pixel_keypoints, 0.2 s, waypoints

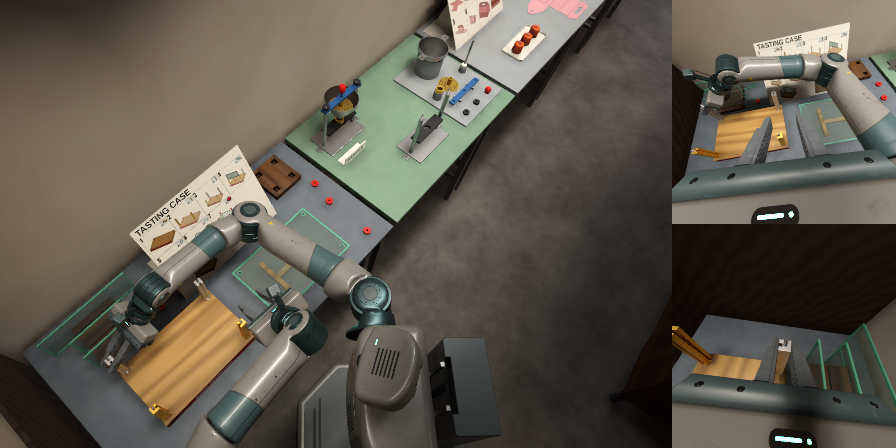R -601 373 1228, -54 80 25, -75 -60 27, 20. L -203 187 1122, -55 -10 83, 69 -61 39, 45. Base. Camera 1437, 6 -48 -87

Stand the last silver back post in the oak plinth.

R295658505277712507273704503 L438633500426600500406627500 B500500500
